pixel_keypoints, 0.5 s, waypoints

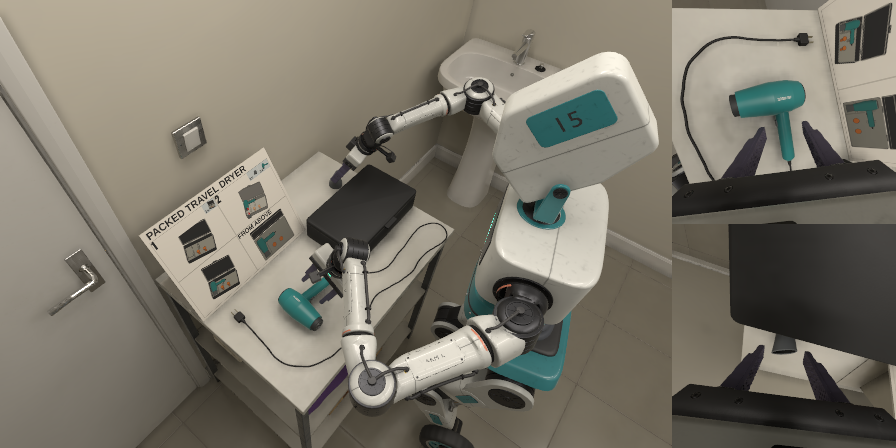R 16 -177 1474, -44 37 82, -49 67 -56, 72. L -57 177 1195, -37 44 82, -63 -76 12, 66. Base. Camera 1106, 2 -63 -78

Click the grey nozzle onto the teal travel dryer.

R516404522506418520493442521 L489578524466584522483617522 B500500500
